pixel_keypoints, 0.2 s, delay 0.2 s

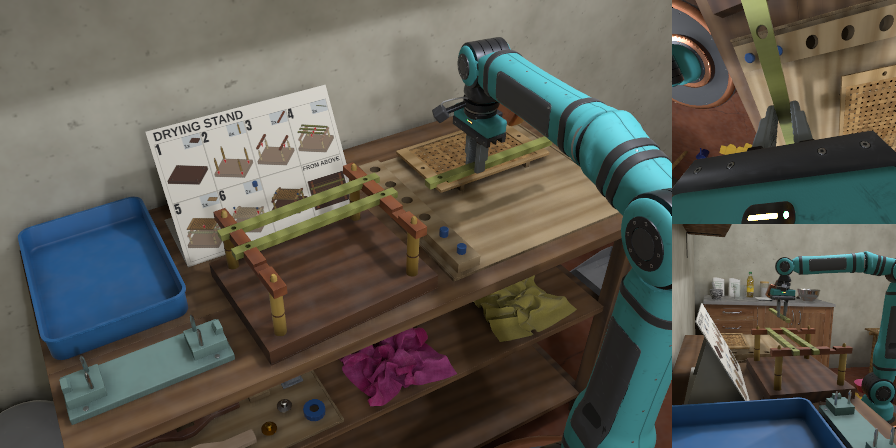R 287 -125 1399, 5 78 62, -47 -53 71, 19. Base. Camera 975, -4 -79 -62

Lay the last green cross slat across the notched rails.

R598352462598434468592427459 B500500500
